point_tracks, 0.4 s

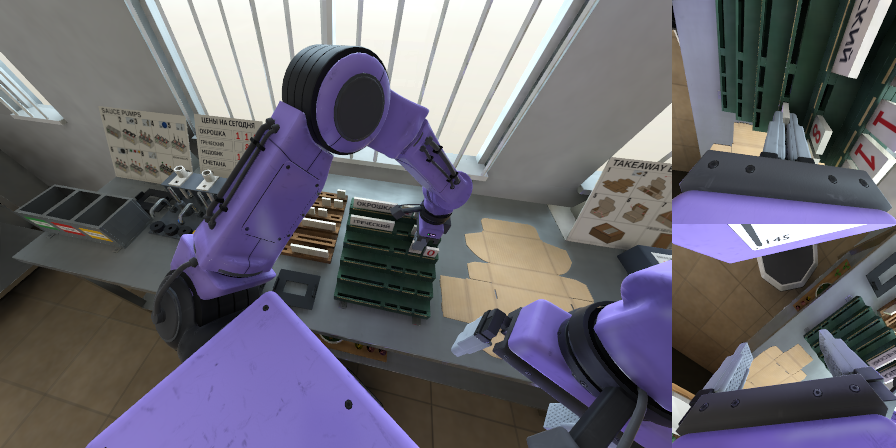R 197 177 258, 0 63 78, -73 -53 43, 94. L 232 56 634, 0 63 78, 22 -76 62, 7. Base. Head 43 51. Camera 693, 0 -63 -78
0: (603.2, 361.7, 0.165)
1: (563.7, 422.1, 0.234)
2: (458.2, 339.5, 0.282)
10: (431.3, 215.0, 0.541)
11: (417.1, 239.1, 0.642)
12: (417.2, 246.9, 0.625)
base: (0.000, 0.000, 0.000)
head: (0.753, 0.892)

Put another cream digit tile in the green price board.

0: (602.9, 361.6, 0.165)
1: (563.6, 422.0, 0.234)
2: (458.1, 339.4, 0.283)
10: (429.8, 218.0, 0.550)
11: (416.1, 242.3, 0.649)
12: (416.1, 248.0, 0.637)
